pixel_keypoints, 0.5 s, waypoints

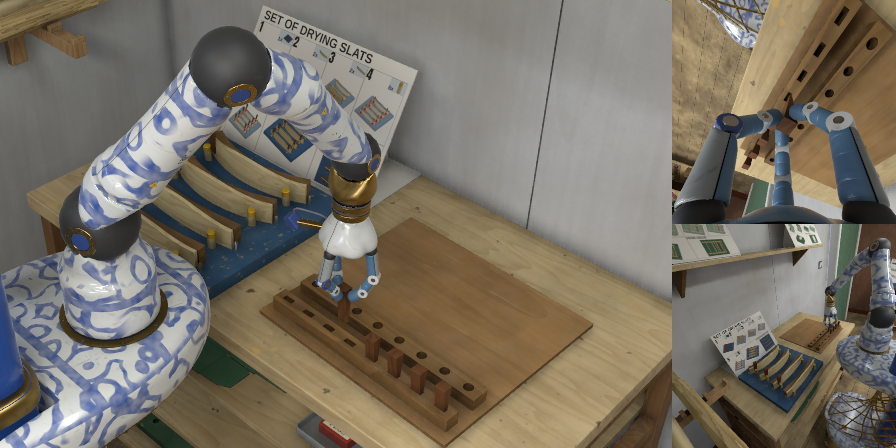R 11 107 1672, -7 83 56, 70 -36 62, 14, tips 0 -12 144, 16 6 145, -15 6 145. Base. Camera 1240, 2 -80 -60

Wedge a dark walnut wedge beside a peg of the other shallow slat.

R414431547409522551418515545t500502500i490498496m509498496 B500500500
